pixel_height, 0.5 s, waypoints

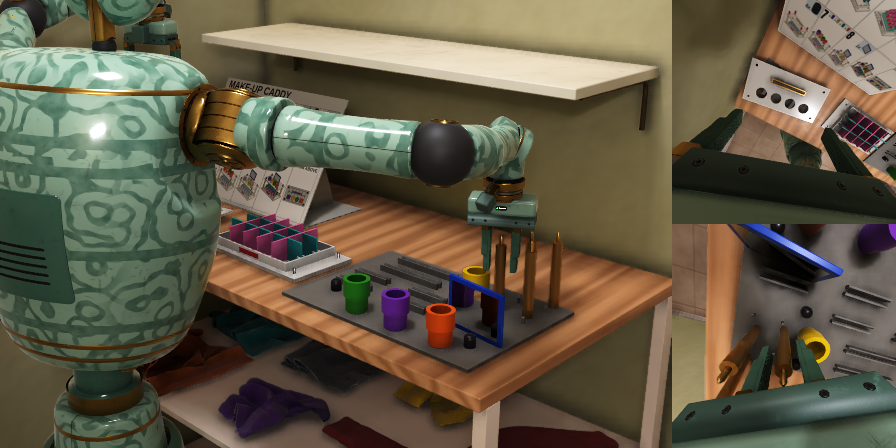R 274 590 1488, 0 100 0, -96 0 28, 34. L -405 365 2058, 0 100 0, 88 0 -47, 110. Base. Camera 685, 0 33 94, 100 1 0

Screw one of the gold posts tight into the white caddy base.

R499262095500501500466 L153075321500499500500 B500500500
